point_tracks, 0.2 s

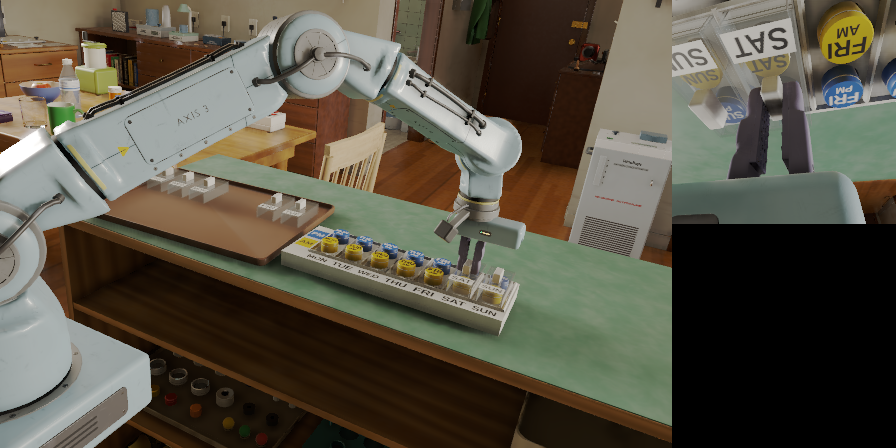R 213 64 917, -8 91 40, -88 -25 40, 11. Base. Camera 469, 8 -92 -39
0: (477.8, 194.0, 0.869)
1: (473.9, 264.8, 0.911)
2: (455.6, 259.6, 0.923)
base: (0.000, 0.000, 0.000)

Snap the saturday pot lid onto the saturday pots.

0: (478.1, 192.8, 0.869)
1: (478.7, 265.1, 0.907)
2: (451.5, 257.3, 0.926)
